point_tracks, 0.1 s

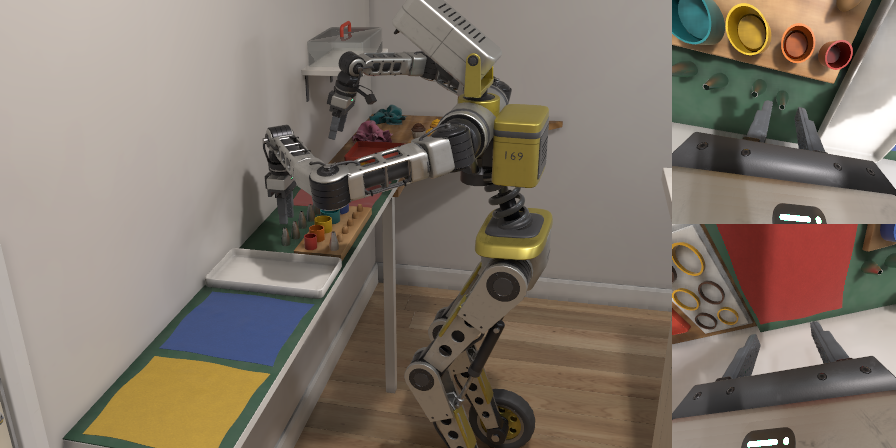R 1 -277 2310, -21 86 46, -28 40 -87, 71. L -127 -21 1990, 5 91 40, -29 40 -87, 33. Base. Camera 856, -4 -91 -40
0: (344.3, 92.4, 2.254)
1: (339.8, 125.7, 2.349)
2: (331.1, 134.7, 2.270)
10: (281.8, 171.1, 1.942)
11: (281.9, 219.1, 1.967)
12: (289.0, 211.0, 2.013)
base: (0.000, 0.000, 0.000)

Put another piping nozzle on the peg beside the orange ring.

0: (344.2, 92.4, 2.254)
1: (339.8, 125.7, 2.349)
2: (331.1, 134.7, 2.270)
10: (280.3, 179.0, 1.953)
11: (280.2, 226.6, 1.978)
12: (287.2, 218.4, 2.025)
